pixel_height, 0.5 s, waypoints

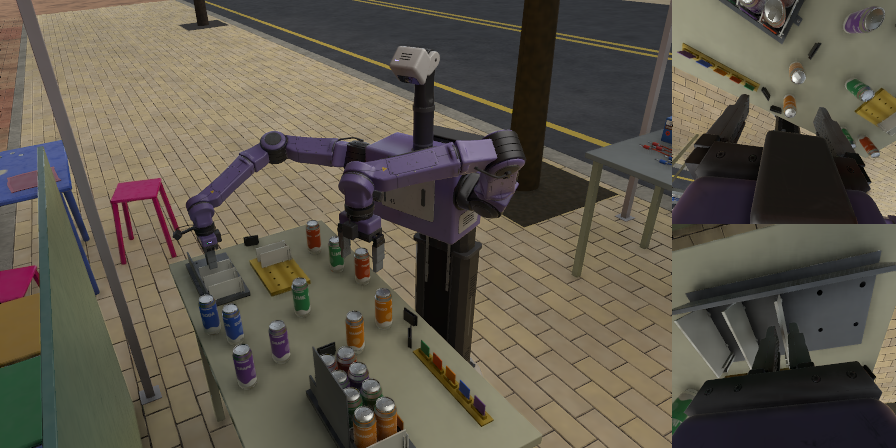R -476 981 1508, 1 100 0, -45 0 89, 17. L 21 725 1104, 0 100 0, -73 0 68, 94. Base. Camera 1057, -3 49 87, 100 6 0

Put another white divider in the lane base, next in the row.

R221253102500500500502 L361257331 B500500500
